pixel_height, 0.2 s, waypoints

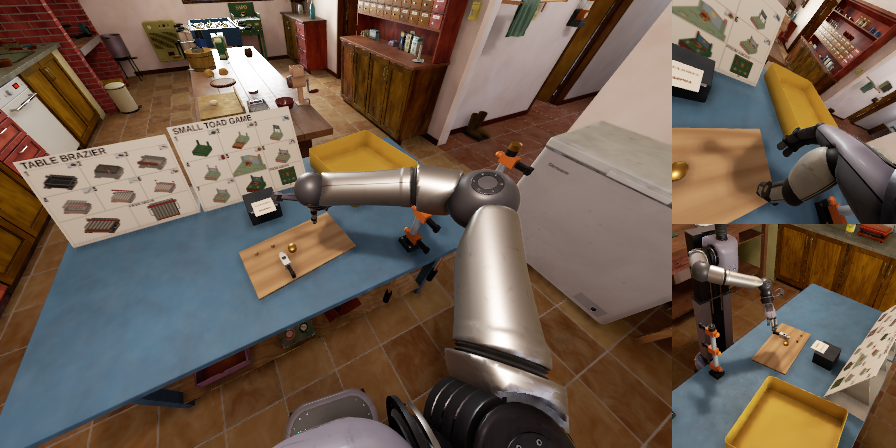R -51 469 455, -11 99 4, 31 0 95, 46, tips 13 10 105, 20 68 106, 5 69 106, -8 34 55. Base. Head -15 49. Camera 658, 0 75 66, 100 0 0

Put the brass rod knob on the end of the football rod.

R305224137499480494501t500499500i500499500m500500500r500500499 B500500500
